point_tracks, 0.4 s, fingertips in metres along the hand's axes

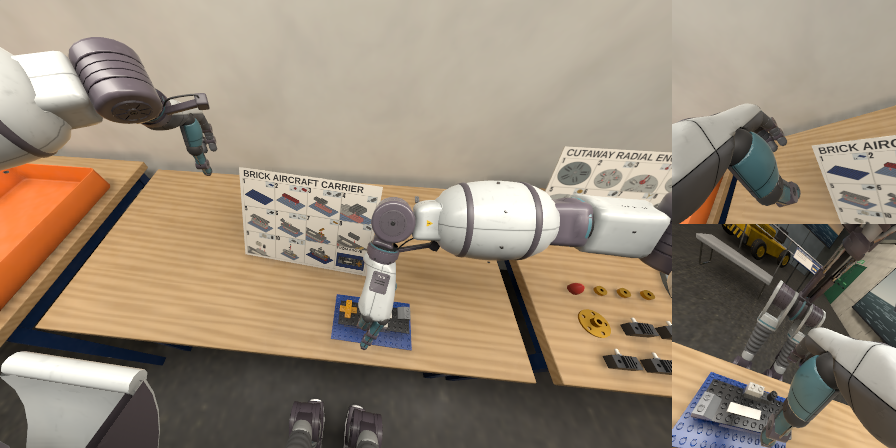R 85 217 571, -5 62 79, -31 74 -60, 80, tips 22 -11 153, 22 126 154, 8 54 93. L -321 -170 592, 0 58 81, 24 79 -56, 69, tips 21 -13 153, 30 -103 155, 6 -102 154. Base. Camera 734, 0 -58 -81
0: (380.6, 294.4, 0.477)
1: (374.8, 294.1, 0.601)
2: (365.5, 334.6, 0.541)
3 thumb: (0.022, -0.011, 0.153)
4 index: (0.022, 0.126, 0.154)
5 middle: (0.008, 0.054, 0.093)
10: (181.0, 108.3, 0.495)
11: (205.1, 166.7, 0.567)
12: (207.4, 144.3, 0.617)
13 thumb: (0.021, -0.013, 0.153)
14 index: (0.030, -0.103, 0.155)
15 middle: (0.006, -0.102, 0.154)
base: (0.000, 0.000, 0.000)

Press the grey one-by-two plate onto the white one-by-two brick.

0: (398.2, 272.0, 0.494)
1: (389.4, 280.4, 0.611)
2: (380.7, 307.9, 0.567)
3 thumb: (0.021, 0.008, 0.153)
4 index: (0.021, 0.113, 0.154)
10: (181.0, 108.2, 0.495)
11: (205.1, 166.7, 0.568)
12: (207.4, 144.4, 0.617)
13 thumb: (0.021, -0.014, 0.153)
